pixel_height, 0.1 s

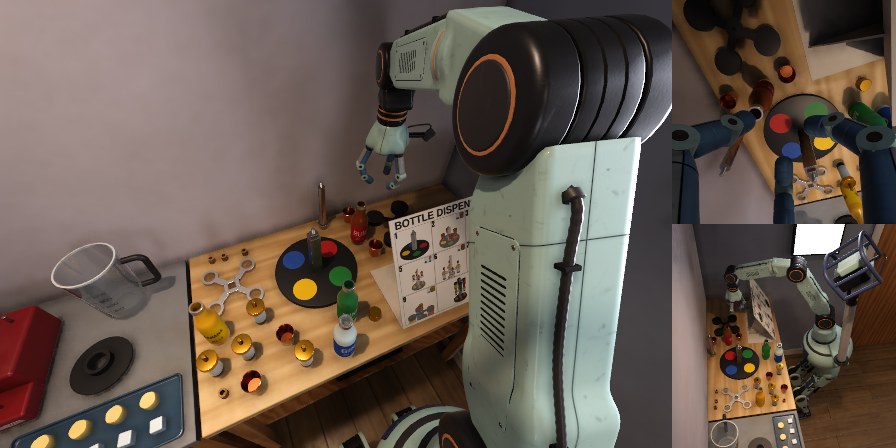R 113 417 540, 0 100 -1, -44 -1 -90, 46, tips 0 -37 146, 24 14 144, -24 14 144. Base. Camera 712, 0 73 68, 100 0 0

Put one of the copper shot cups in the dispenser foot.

R380199230500500500503t500499501i508505502m492505502
